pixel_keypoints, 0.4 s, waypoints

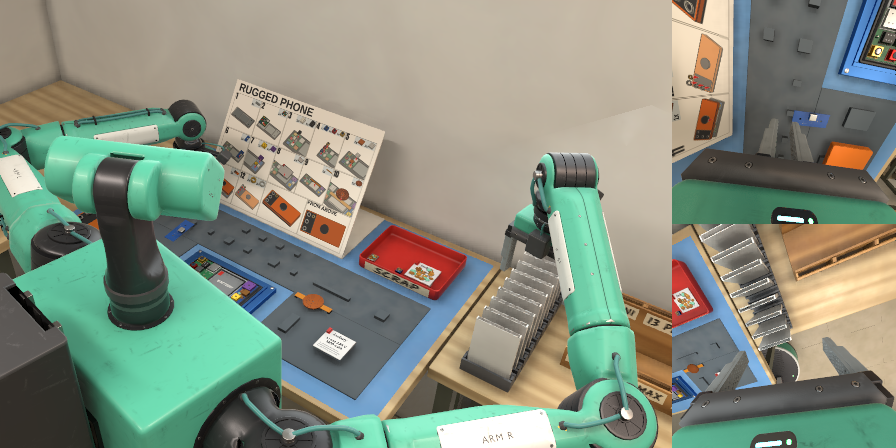R 340 94 1170, -5 80 60, 72 44 -54, 110. L -330 -56 1610, -4 80 60, -56 48 -68, 18. Base. Camera 996, 5 -80 -60

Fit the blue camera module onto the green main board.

R714497500 L301376536302445534313435534
